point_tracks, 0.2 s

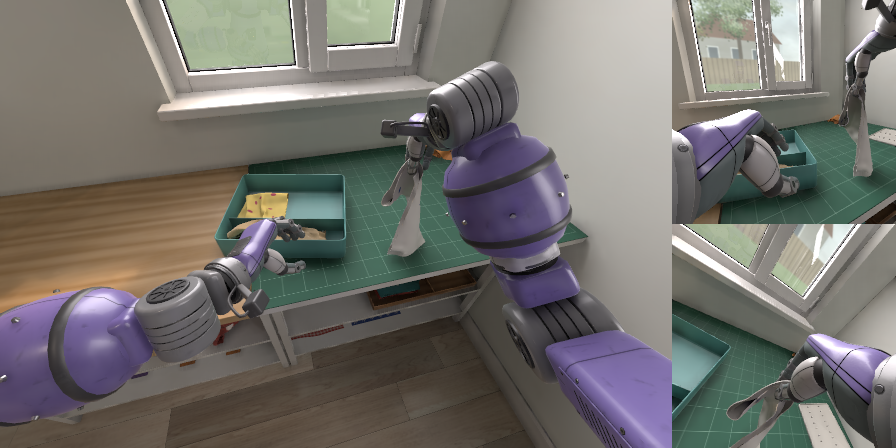R 147 -116 500, 2 52 85, 12 -85 51, 0, tips 14 39 126, 19 53 126, 4 53 126, -13 47 122. L -70 47 473, 53 23 81, 13 93 -35, 42, tips 15 -19 124, 21 -76 126, 4 -75 125, -13 -76 122. Base. Head 2 45. Camera 513, 0 -71 -71
0: (427.7, 108.2, 0.398)
1: (410.4, 167.3, 0.495)
2: (410.0, 159.9, 0.506)
3: (0.014, 0.039, 0.126)
4: (0.019, 0.053, 0.126)
5: (0.004, 0.053, 0.126)
6: (-0.013, 0.047, 0.122)
10: (243.7, 236.2, 0.375)
11: (298.5, 264.8, 0.462)
12: (295.9, 232.6, 0.483)
13: (0.015, -0.019, 0.124)
14: (0.021, -0.076, 0.126)
15: (0.004, -0.075, 0.125)
16: (-0.013, -0.076, 0.122)
base: (0.000, 0.000, 0.000)
head: (0.036, 0.784)

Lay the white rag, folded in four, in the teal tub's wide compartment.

0: (427.8, 108.4, 0.398)
1: (410.4, 167.5, 0.495)
2: (410.1, 160.0, 0.506)
3: (0.017, 0.063, 0.117)
4: (0.019, 0.039, 0.121)
5: (0.005, 0.046, 0.123)
10: (255.3, 235.3, 0.378)
11: (311.5, 258.6, 0.465)
12: (304.3, 227.9, 0.486)
14: (0.021, -0.076, 0.125)
15: (0.004, -0.076, 0.125)
head: (0.034, 0.784)
